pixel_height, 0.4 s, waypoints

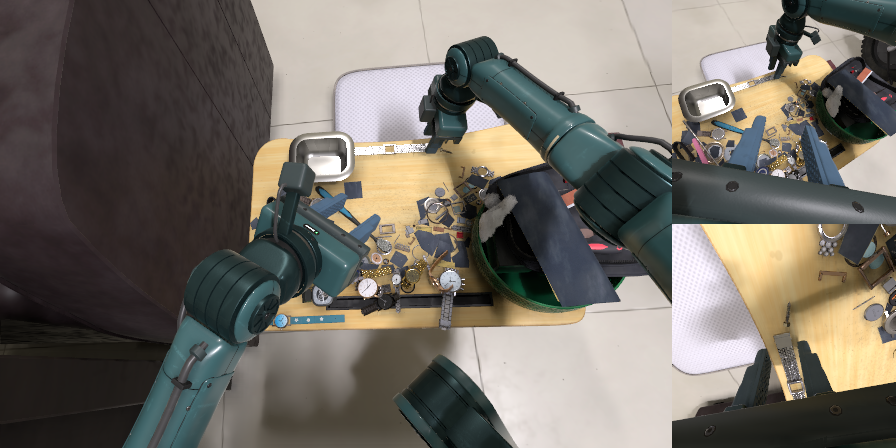R 114 697 423, -17 99 -1, 0 -1 -100, 30. L -26 462 180, 45 67 59, 80 0 -60, 40. Camera 729, -10 94 34, 99 10 0

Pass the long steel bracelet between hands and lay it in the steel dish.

R428145009 L353213267
